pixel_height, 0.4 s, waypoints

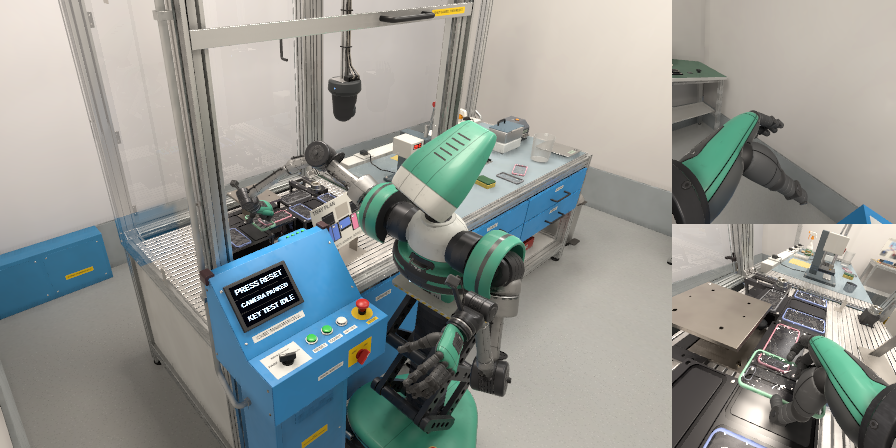R -306 983 1698, -26 91 32, 75 -2 66, 39, tips 16 11 113, 15 85 114, 7 45 64, -10 42 57, -22 42 52. L 160 776 723, -86 50 -8, 0 16 99, 96, tips 15 12 123, 21 -106 124, 4 -106 125, -13 -107 122, -28 -104 102. Base. Camera 1093, 1 51 86, 100 -1 0

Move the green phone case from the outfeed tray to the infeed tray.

R278210113500501499485t500515497i502483496m500500500r500500499l500500501 L405364317 B500500500
